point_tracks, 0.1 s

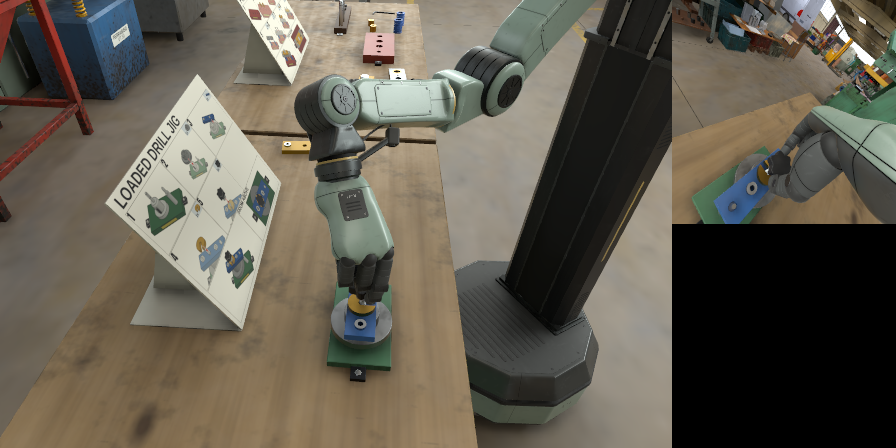R 41 88 700, -1 76 65, 30 62 -72, 22, tips 19 26 149, 20 81 150, 8 54 76, -14 52 68. Base. Camera 649, 0 -76 -65
0: (366.7, 220.6, 0.622)
1: (358.0, 272.0, 0.716)
2: (367.8, 292.2, 0.685)
3: (0.019, 0.026, 0.149)
4: (0.020, 0.081, 0.150)
5: (0.008, 0.054, 0.076)
6: (-0.014, 0.052, 0.068)
base: (0.000, 0.000, 0.000)

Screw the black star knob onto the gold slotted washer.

0: (367.3, 221.7, 0.624)
1: (360.1, 276.2, 0.712)
2: (366.5, 289.3, 0.692)
3: (0.021, 0.042, 0.145)
4: (0.022, 0.067, 0.146)
